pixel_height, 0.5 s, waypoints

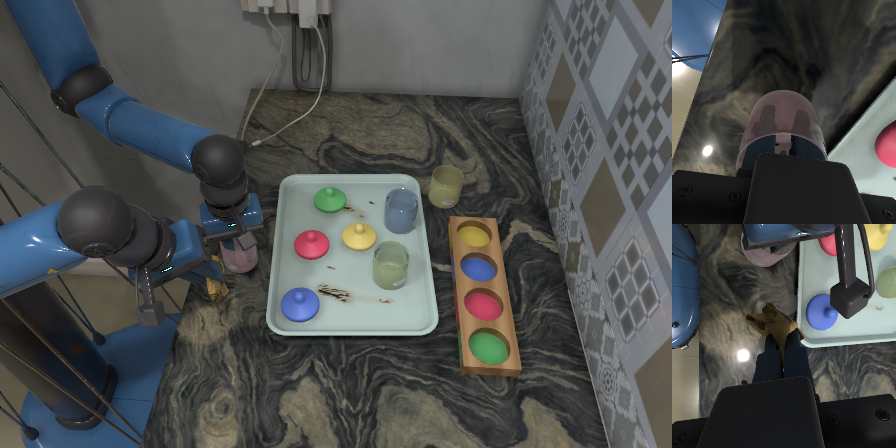R -189 618 448, 33 88 33, 89 -41 20, 7. L -176 733 572, 0 100 0, 96 0 27, 18. Base. Camera 752, -1 75 66, 100 1 0

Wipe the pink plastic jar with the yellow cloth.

R209272135500501500501 L239253019500501500482 B500500500
